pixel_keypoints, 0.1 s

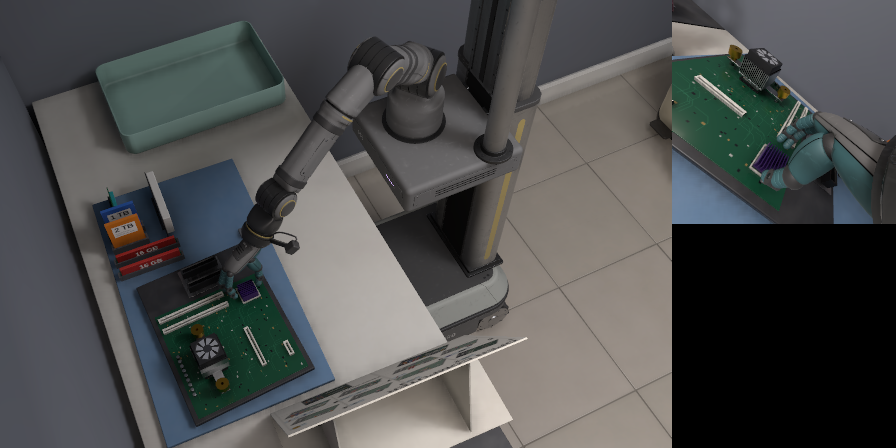R -186 128 1566, 9 69 72, -89 38 -25, 42, tips 13 12 105, 20 67 105, 6 67 105. Base. Camera 1398, -2 -58 -81

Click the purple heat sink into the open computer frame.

R396538486416584492385601489t500500500i500500500m500500500 B500500500
